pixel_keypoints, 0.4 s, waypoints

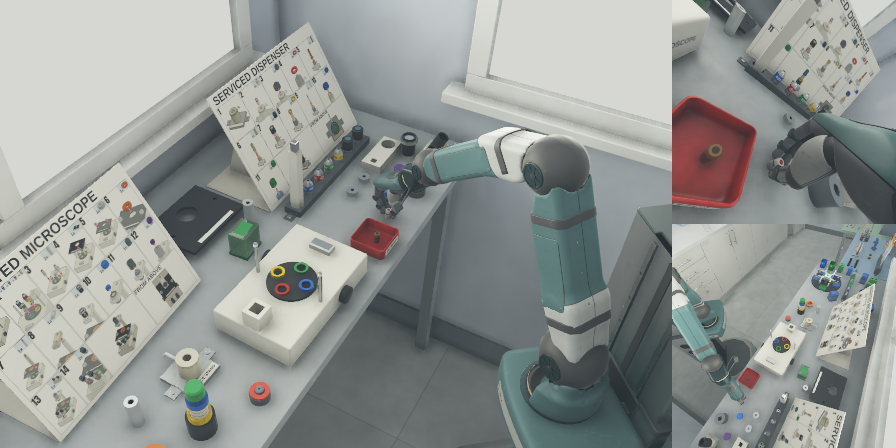R 123 -31 1587, 7 67 74, -61 -56 56, 10, tips 15 35 125, 24 60 126, 7 60 125. Base. Camera 1930, 1 -73 -68

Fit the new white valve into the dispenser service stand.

R551422500555482502549475498t500504499i500498499m500495500 B500500500
